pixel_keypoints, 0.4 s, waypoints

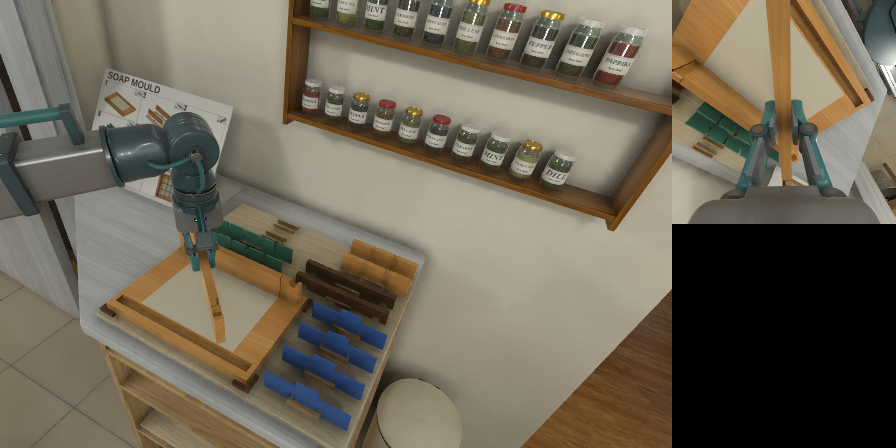R -238 64 682, -13 79 60, -90 16 -40, 13. Camera 639, 13 -79 -60

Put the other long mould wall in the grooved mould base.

R336525453350599459340609457
